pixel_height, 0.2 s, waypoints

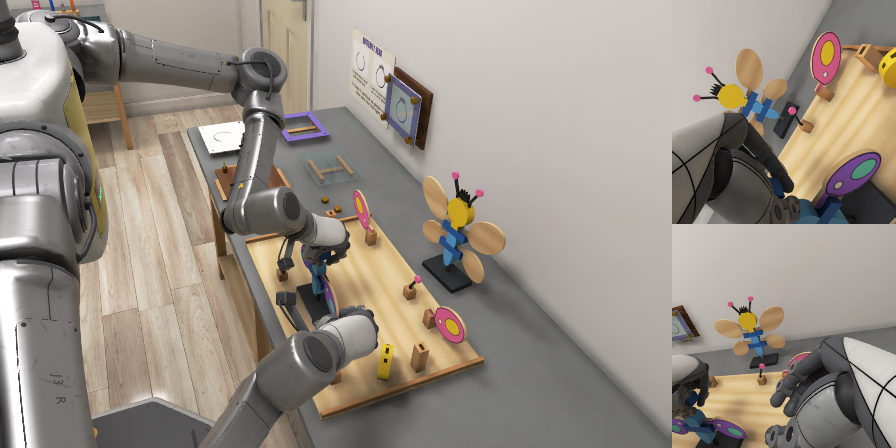R 30 661 602, -23 64 73, 95 0 30, 18, tips 16 33 135, 26 68 136, 6 67 135, -11 43 71. L 9 731 832, -8 92 37, -97 2 -26, 0, tips 17 -39 132, 19 -59 133, 8 -49 67, -11 -46 61. Base. Camera 901, 3 60 80, 100 -4 0

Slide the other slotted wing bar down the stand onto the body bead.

R335320240500500500501t500500500i500500499m500500500r500500500 L324262165500500500500t500499500i500500500m500500499r500501500 B500500500
